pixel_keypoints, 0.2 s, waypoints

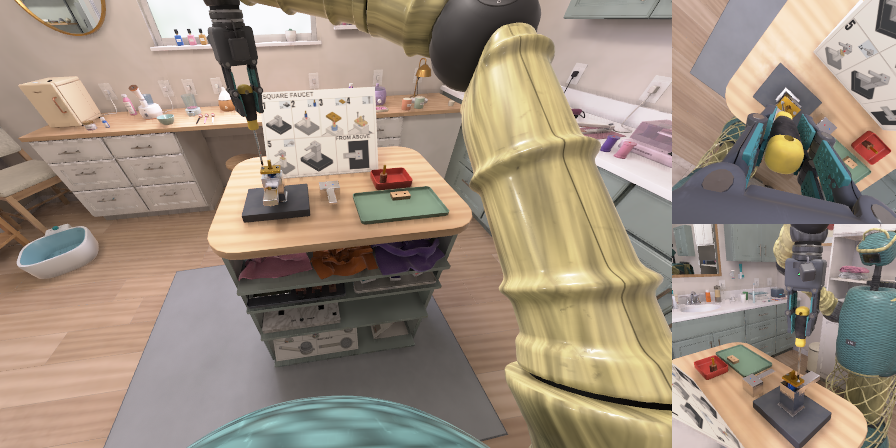R -214 -290 584, 2 76 65, 84 -37 40, 30. Base. Camera 463, -2 -76 -65

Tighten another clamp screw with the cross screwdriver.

R397229500406325494418318505 B500500500
